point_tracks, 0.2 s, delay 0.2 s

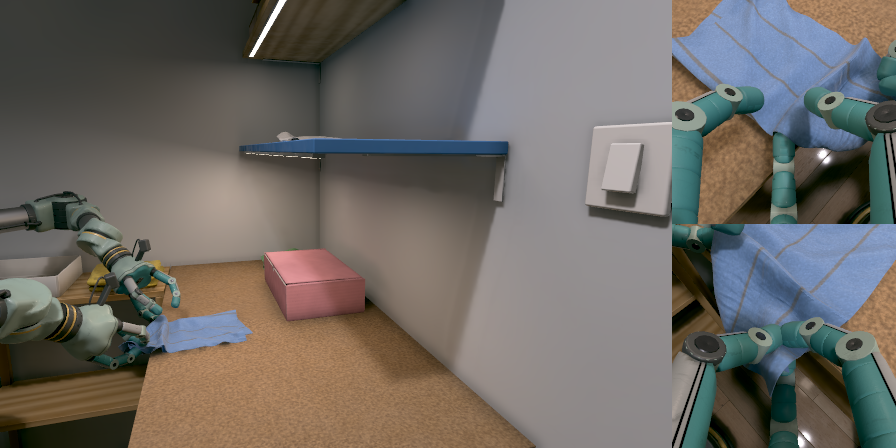R -378 230 802, 37 45 82, 64 52 -57, 0, tips 0 -7 144, 7 1 143, -8 5 145. L -375 186 910, 73 63 -27, -14 -25 -96, 34, tips 0 25 147, 22 -12 147, -22 -13 147. Base. Camera 385, 1 -99 -17
0: (83.6, 328.3, 0.705)
1: (135.5, 339.9, 0.808)
2: (139.3, 347.0, 0.797)
3: (0.000, -0.007, 0.144)
4: (0.007, 0.001, 0.143)
5: (-0.008, 0.005, 0.145)
10: (129.0, 272.1, 0.942)
11: (155.2, 308.0, 0.884)
12: (168.5, 309.4, 0.935)
13: (0.000, 0.025, 0.147)
14: (0.022, -0.012, 0.147)
15: (-0.022, -0.013, 0.147)
base: (0.000, 0.000, 0.000)

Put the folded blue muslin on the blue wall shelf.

0: (83.6, 328.4, 0.705)
1: (134.1, 337.3, 0.812)
2: (140.8, 349.8, 0.792)
3: (0.000, 0.009, 0.133)
4: (-0.016, -0.009, 0.126)
5: (0.016, -0.010, 0.125)
10: (122.1, 271.6, 0.950)
11: (146.4, 307.1, 0.887)
12: (162.1, 308.7, 0.947)
13: (0.000, 0.029, 0.147)
14: (0.026, -0.015, 0.147)
15: (-0.025, -0.015, 0.147)
